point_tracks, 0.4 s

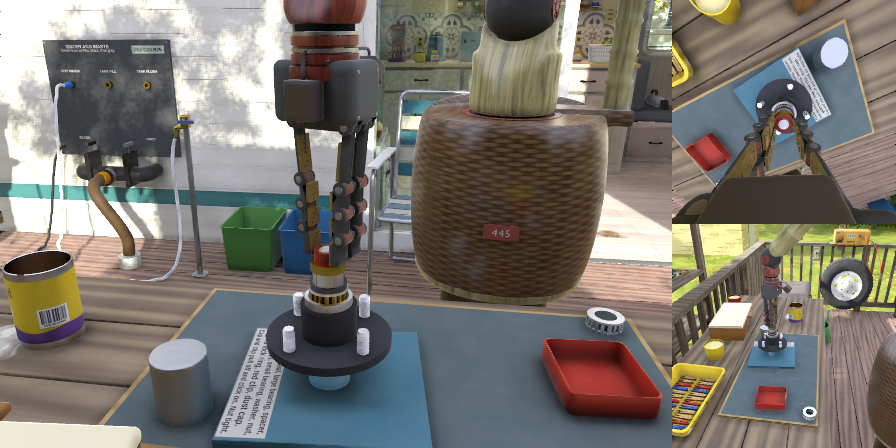R -8 14 566, 1 94 34, -84 -17 51, 28. Camera 400, -1 -94 -34
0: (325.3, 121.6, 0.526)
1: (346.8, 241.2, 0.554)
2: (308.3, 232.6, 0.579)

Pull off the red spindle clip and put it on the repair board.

0: (325.4, 117.4, 0.525)
1: (342.6, 236.6, 0.555)
2: (311.9, 230.0, 0.575)
